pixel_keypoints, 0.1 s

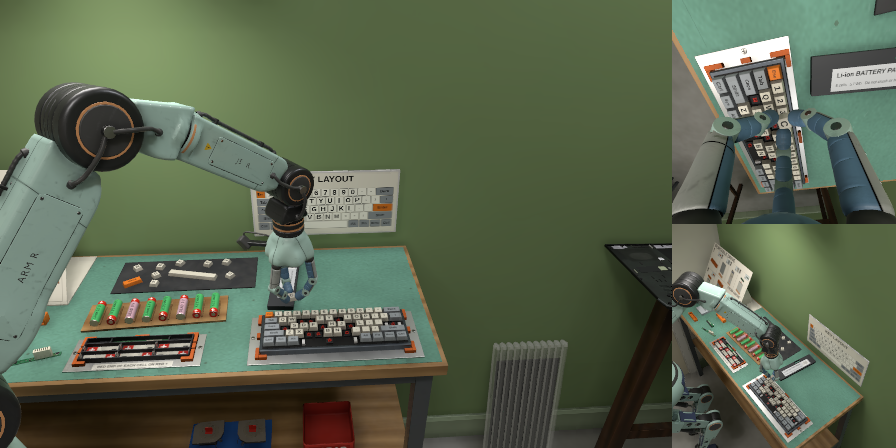R -92 141 1013, -1 86 50, 60 -40 70, 14, tips 0 -16 146, 12 7 146, -13 7 146. Base. Camera 716, 1 -86 -50

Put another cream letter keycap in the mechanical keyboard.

R465553468463631475470624465t500503499i497498498m503497498
